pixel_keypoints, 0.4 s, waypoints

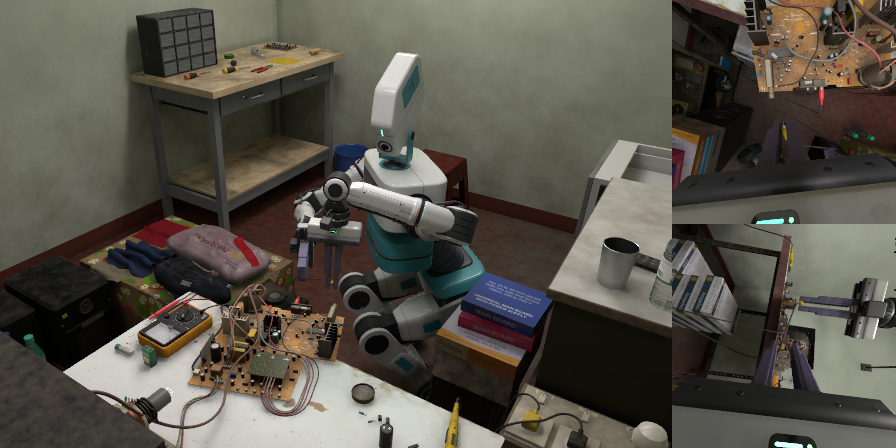R -94 131 1538, -2 47 -88, 2 -88 -47, 24. L -11 150 1427, -6 93 37, -99 -10 9, 9. Camera 866, 1 -88 -47

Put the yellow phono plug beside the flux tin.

R468536501 L530532459522599456529601455
